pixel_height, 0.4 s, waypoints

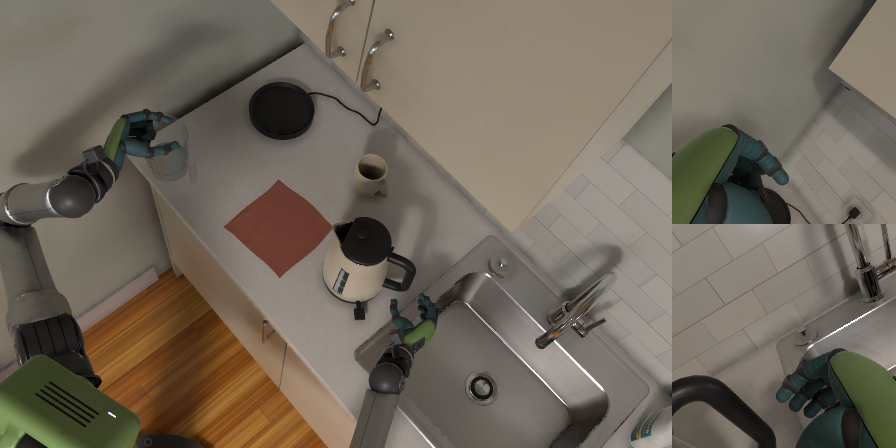R 326 1415 521, -16 42 89, 98 1 18, 50, tips 15 14 124, 21 79 125, 4 79 125, -12 80 122, -28 82 109. L -197 1080 717, 87 32 37, 37 7 -93, 26, tips 15 -19 124, 15 -75 125, 6 -44 75, -10 -41 66, -21 -39 60. Camera 1530, 10 89 45, 99 -11 0

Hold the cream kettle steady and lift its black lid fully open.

R410299109500500499501t500500500i500500500m500501500r500500500l500500500 L167132451500500500501t500501500i500500500m500500499r500500500l499500500
